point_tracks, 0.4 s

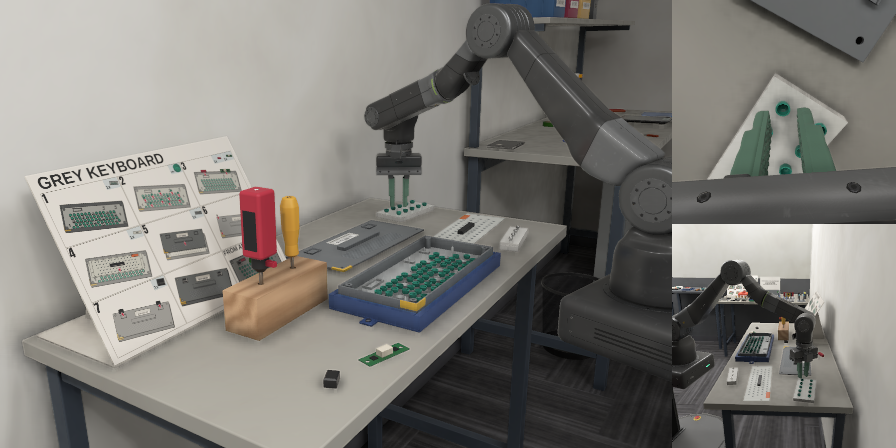R 159 -57 1597, 2 96 28, -100 0 8, 20. Base. Camera 448, -2 -96 -28
0: (397.8, 153.8, 1.563)
1: (405.6, 200.5, 1.596)
2: (389.6, 200.6, 1.599)
base: (0.000, 0.000, 0.000)

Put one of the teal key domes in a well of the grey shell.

0: (398.1, 161.1, 1.567)
1: (405.9, 207.6, 1.599)
2: (390.0, 207.7, 1.602)
